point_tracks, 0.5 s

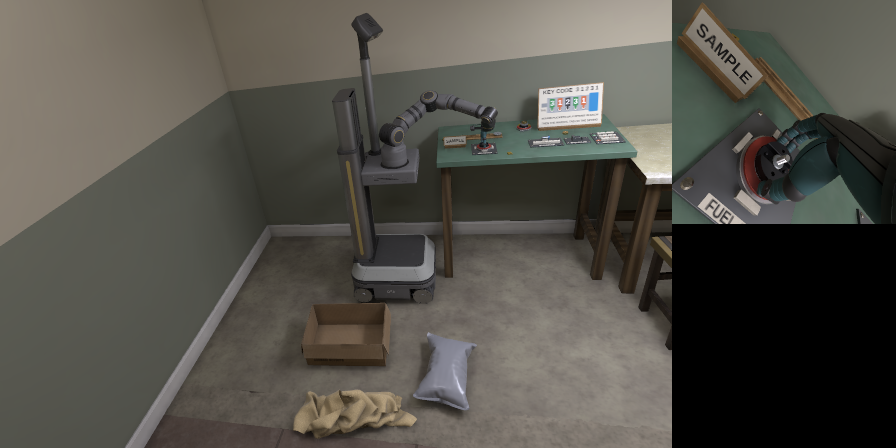R 771 -419 2210, 16 84 52, 22 -54 81, 47, tips 13 9 105, 21 69 105, 5 69 106. Base. Camera 948, -16 -84 -52
0: (483.5, 120.3, 2.148)
1: (483.5, 145.1, 2.183)
2: (482.6, 140.1, 2.238)
3: (0.013, 0.009, 0.105)
4: (0.021, 0.069, 0.105)
5: (0.005, 0.069, 0.106)
base: (0.000, 0.000, 0.000)

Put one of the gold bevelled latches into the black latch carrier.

0: (483.6, 119.2, 2.145)
1: (483.6, 144.4, 2.176)
2: (482.6, 138.7, 2.238)
3: (0.012, 0.005, 0.105)
4: (0.020, 0.073, 0.105)
5: (0.005, 0.074, 0.106)
